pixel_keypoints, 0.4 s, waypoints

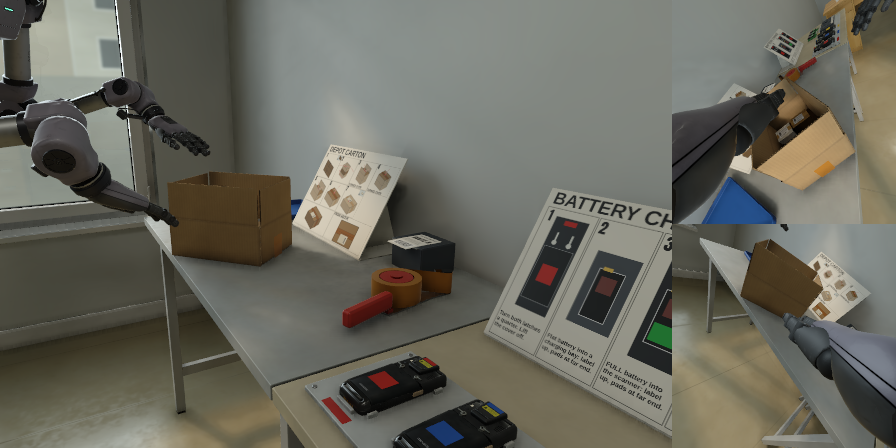R -400 37 897, -7 94 32, 49 -25 84, 30, tips 56 104 74, 30 143 97, 5 154 102, -20 144 97, -44 122 85. L -458 -174 1361, 11 97 22, -90 1 43, 29, tips 55 -104 74, 30 -143 97, 5 -154 102, -20 -142 101, -44 -122 85. Base. Camera 434, 1 -96 -26

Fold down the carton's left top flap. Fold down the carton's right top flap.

R282435499276533499298522499t501501500l500500500 L331344499333408500346407500t500500501i500500501m500500500r500497496l500500501 B560416644
